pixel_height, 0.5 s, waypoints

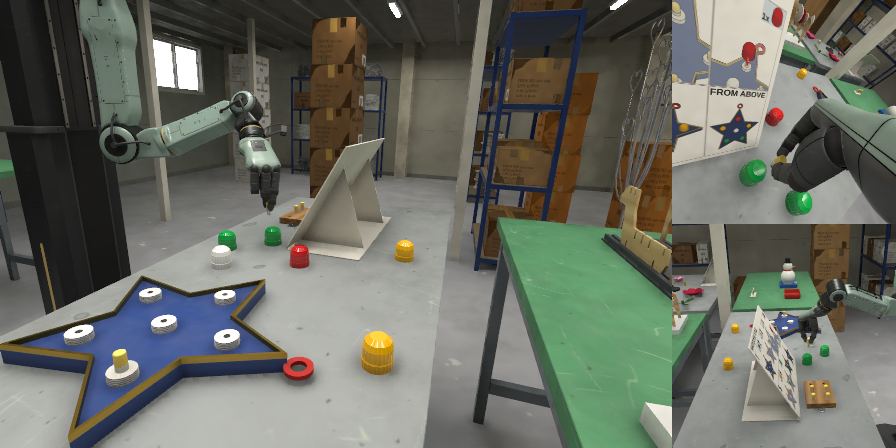R -167 217 915, 0 100 1, 41 1 -91, 1, tips 19 42 148, 22 70 150, 8 54 76, -14 51 68. Base. Camera 330, 1 28 96, 100 -3 0

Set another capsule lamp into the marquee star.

R238213112499501501499t501509497i501491497m500500500r500501499
